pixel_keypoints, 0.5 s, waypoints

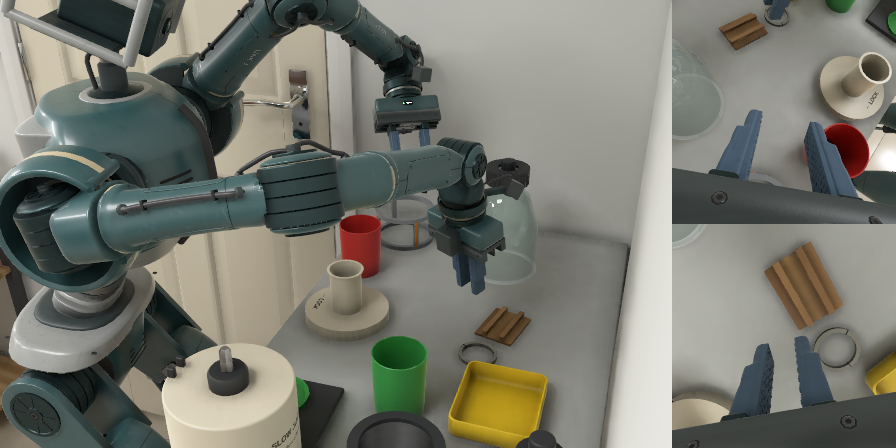R 204 87 1131, 18 82 54, 59 35 -73, 20. L 133 -100 1284, 10 96 -25, -99 8 -9, 38. Base. Camera 697, -4 -89 -46

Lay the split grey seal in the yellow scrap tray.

R632548492620645482636659486 L567316500 B500500500
